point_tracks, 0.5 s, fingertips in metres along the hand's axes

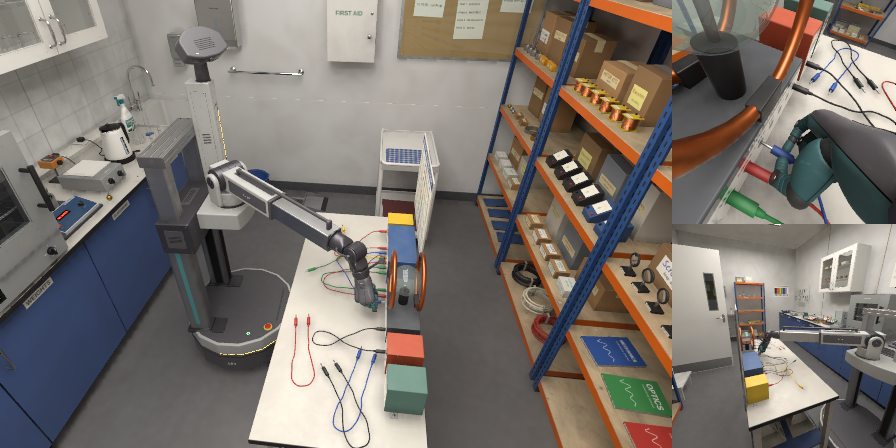R 154 304 1495, 40 57 72, -8 81 -59, 0, tips 19 36 104, 20 58 103, 7 32 70, -8 29 64, -17 31 57. Base. Camera 1152, 1 -81 -59
0: (364.5, 288.3, 1.408)
1: (375.3, 299.8, 1.500)
2: (375.2, 304.7, 1.489)
3 thumb: (0.019, 0.036, 0.104)
4 index: (0.020, 0.058, 0.103)
5 middle: (0.007, 0.032, 0.070)
6 ring: (-0.008, 0.029, 0.064)
7 little: (-0.017, 0.031, 0.057)
base: (0.000, 0.000, 0.000)

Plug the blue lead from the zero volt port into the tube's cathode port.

0: (361.4, 287.9, 1.410)
1: (372.2, 299.4, 1.502)
2: (372.1, 304.3, 1.490)
3 thumb: (0.020, 0.040, 0.102)
4 index: (0.020, 0.054, 0.101)
5 middle: (0.007, 0.032, 0.069)
6 ring: (-0.008, 0.029, 0.063)
7 little: (-0.016, 0.031, 0.057)
